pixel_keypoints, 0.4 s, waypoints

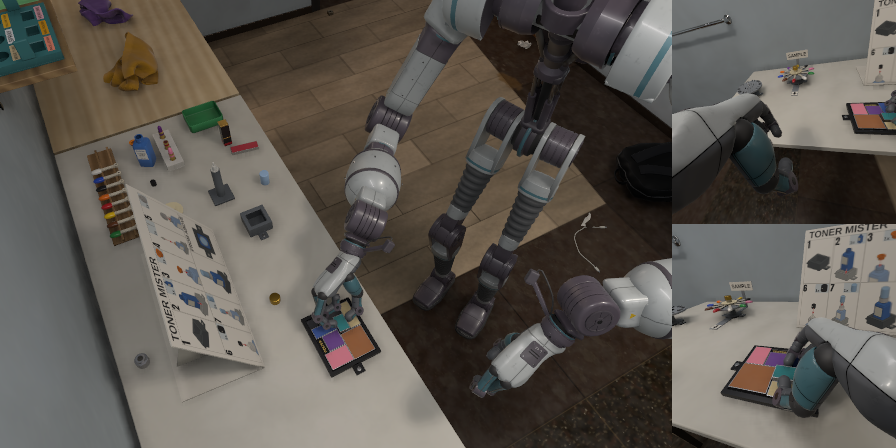R 11 236 1250, 16 94 30, -89 27 -36, 10, tips 25 36 133, 26 78 135, 9 55 83. L 301 297 1076, -29 41 86, 59 -64 50, 26, tips 24 -26 133, 25 -90 135, 9 -54 93. Base. Camera 1166, 1 -59 -81

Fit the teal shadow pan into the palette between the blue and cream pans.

R492584497507647499500651503t500503499i501496498m500500499 L680698500651700501639730498t500500500i500500500m500500500
